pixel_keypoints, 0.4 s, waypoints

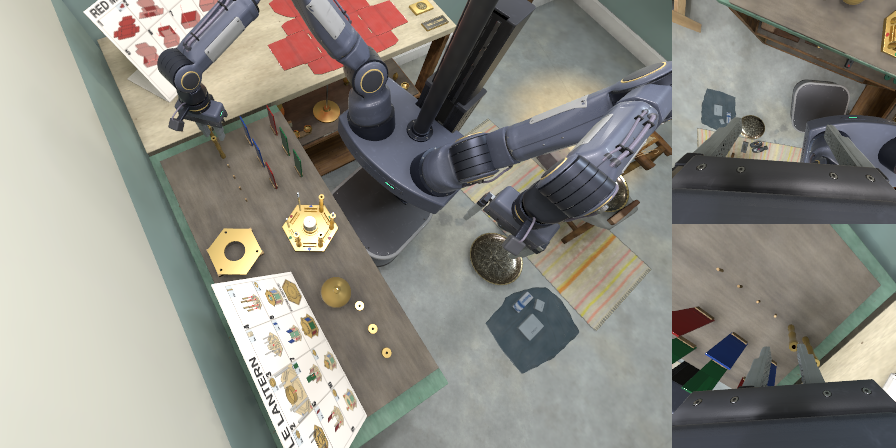R -348 -257 879, -4 34 94, -97 -25 5, 34. L 330 20 651, -5 33 94, -71 -68 20, 110. Base. Camera 908, 5 -33 -94

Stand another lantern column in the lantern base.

R358316504383364504365357504 L690482500 B500500500
